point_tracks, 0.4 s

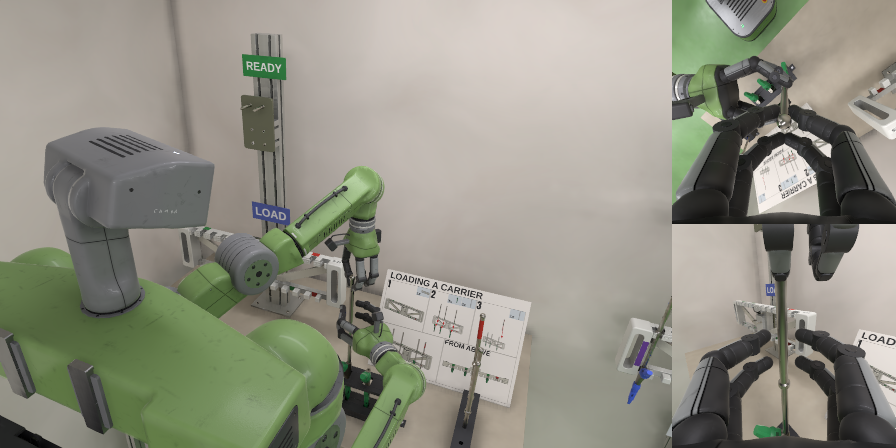R 39 221 1175, -41 -43 81, 91 -18 37, 26, tips 18 -22 147, 18 20 147, -18 21 147, -18 -22 147. L 56 141 1142, -2 89 46, -41 -43 81, 5, tips 19 10 146, 18 -11 146, -18 -4 146, -18 7 146. Base. Camera 1056, 2 -89 -46
0: (373.6, 342.2, 1.078)
1: (342.3, 314.1, 1.166)
2: (359.0, 309.5, 1.183)
3: (0.018, -0.022, 0.147)
4: (0.018, 0.020, 0.147)
5: (-0.018, 0.021, 0.147)
6: (-0.018, -0.022, 0.147)
10: (360.4, 237.8, 1.087)
11: (355.9, 278.4, 1.152)
12: (360.6, 283.9, 1.132)
13: (0.019, 0.010, 0.146)
14: (0.018, -0.011, 0.146)
15: (-0.018, -0.004, 0.146)
16: (-0.018, 0.007, 0.146)
base: (0.000, 0.000, 0.000)

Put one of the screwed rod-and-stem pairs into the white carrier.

0: (365.9, 344.7, 1.072)
1: (340.6, 314.1, 1.167)
2: (358.7, 311.0, 1.179)
4: (0.018, 0.021, 0.147)
6: (-0.018, -0.021, 0.147)
10: (358.5, 236.9, 1.091)
11: (353.6, 278.2, 1.152)
12: (359.1, 281.9, 1.139)
13: (0.019, -0.001, 0.141)
14: (0.018, 0.005, 0.138)
15: (-0.018, 0.012, 0.138)
16: (-0.018, -0.008, 0.139)
